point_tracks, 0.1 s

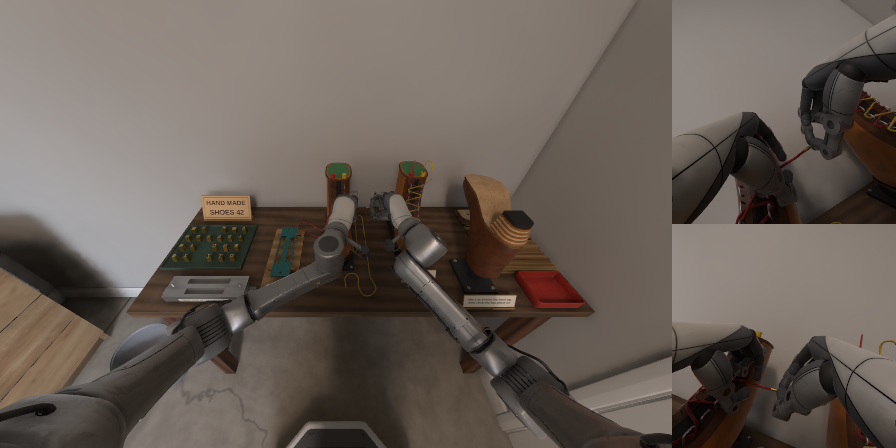R 117 -55 731, -47 -3 88, -1 -100 -3, 0, tips 18 44 122, 20 57 124, 7 48 68, -11 46 60. L 64 -57 747, 28 -12 95, -8 99 15, 6, tips 17 -35 122, 19 -66 124, 7 -47 80, -11 -43 71. Base. Head 0 42. Camera 619, 0 -74 -67
0: (397.3, 204.4, 0.626)
1: (370.8, 209.2, 0.732)
2: (370.8, 203.0, 0.731)
3: (0.018, 0.044, 0.122)
4: (0.020, 0.057, 0.124)
5: (0.007, 0.048, 0.068)
6: (-0.011, 0.046, 0.060)
10: (345.8, 208.1, 0.633)
11: (353.7, 209.7, 0.749)
12: (354.4, 202.1, 0.745)
13: (0.017, -0.035, 0.122)
14: (0.019, -0.066, 0.124)
15: (0.007, -0.047, 0.080)
16: (-0.011, -0.043, 0.071)
base: (0.000, 0.000, 0.000)
head: (0.000, 0.732)

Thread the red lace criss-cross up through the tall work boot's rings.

0: (397.3, 204.4, 0.626)
1: (370.9, 209.2, 0.732)
2: (370.8, 203.0, 0.731)
3: (0.019, 0.050, 0.119)
4: (0.021, 0.052, 0.122)
5: (0.007, 0.048, 0.069)
6: (-0.011, 0.046, 0.061)
10: (345.7, 208.2, 0.633)
11: (353.8, 209.0, 0.749)
12: (354.3, 203.0, 0.746)
13: (0.018, -0.039, 0.122)
14: (0.019, -0.062, 0.124)
